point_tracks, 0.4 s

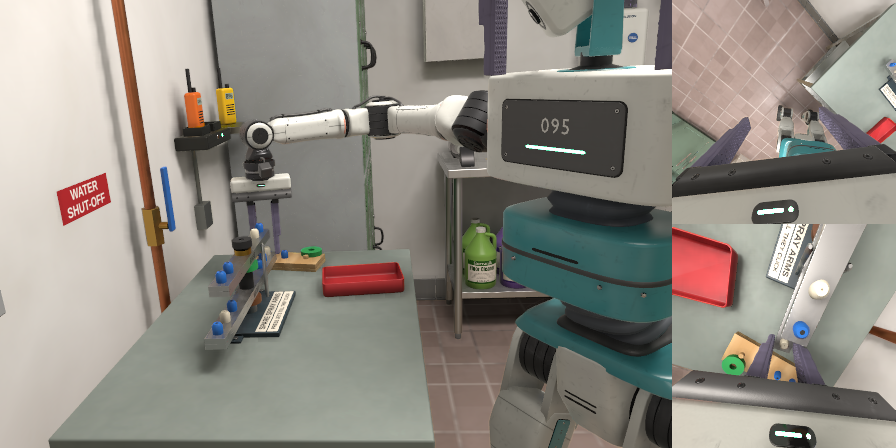R -157 56 1256, 6 96 27, -99 9 -11, 34. L 196 -138 457, 6 96 28, -72 -15 67, 128. Base. Camera 459, -6 -96 -27
0: (261.2, 196.2, 1.223)
1: (278.0, 246.4, 1.259)
2: (254.1, 248.7, 1.252)
10: (581.0, -106.3, 0.423)
11: (490.2, 61.0, 0.506)
12: (673.4, 51.2, 0.407)
base: (0.000, 0.000, 0.000)

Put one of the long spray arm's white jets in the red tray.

0: (261.2, 196.2, 1.223)
1: (270.5, 247.1, 1.257)
2: (261.6, 247.9, 1.254)
